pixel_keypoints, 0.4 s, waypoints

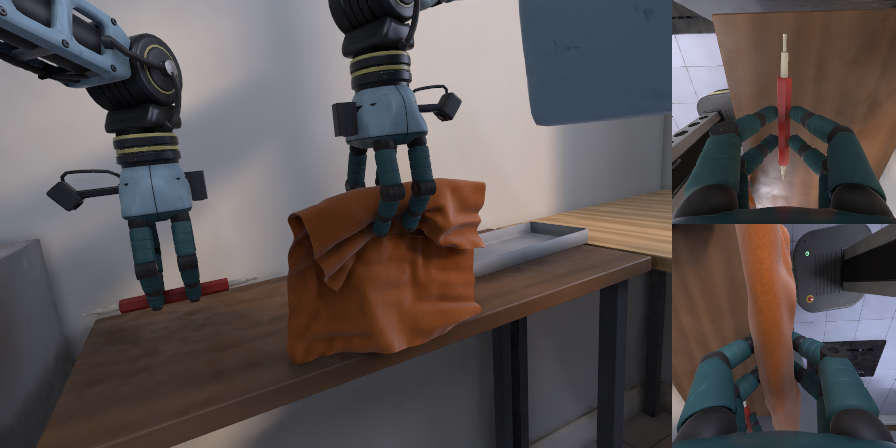R 60 -4 403, 11 98 19, 37 13 -92, 10, tips 19 -22 131, 19 4 131, -19 7 130, -19 -19 131. L -175 70 413, 10 98 18, -37 -13 92, 10, tips 19 13 131, 19 -13 131, -19 -13 131, -19 12 131. Base. Camera 216, -11 -98 -18

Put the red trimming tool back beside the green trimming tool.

R512431750518561721524566754t500503500i500495498m500498499r500502499 L318430500339591490339598511t500492497i500514495m500515494r500487494 B500500500
